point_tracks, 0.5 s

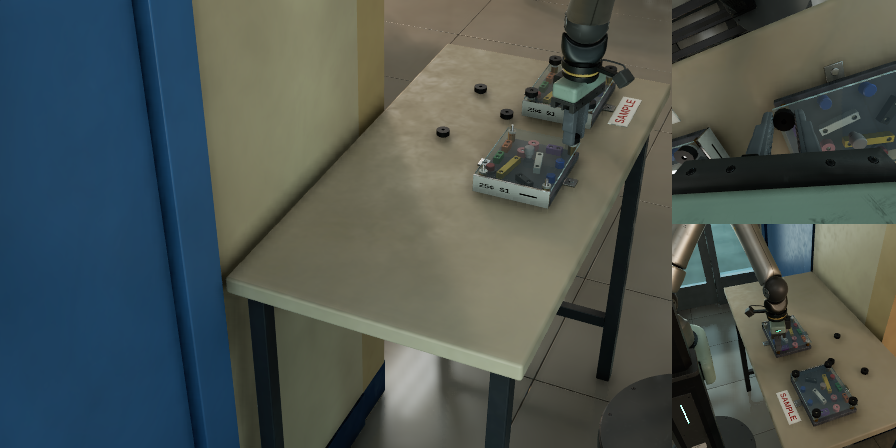R 434 -163 1973, 3 82 57, -65 44 -62, 24. Camera 1849, -3 -82 -57
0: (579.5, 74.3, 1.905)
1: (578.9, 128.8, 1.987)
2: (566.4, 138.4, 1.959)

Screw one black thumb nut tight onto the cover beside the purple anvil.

0: (579.3, 75.4, 1.906)
1: (577.8, 134.1, 1.975)
2: (567.2, 135.1, 1.973)
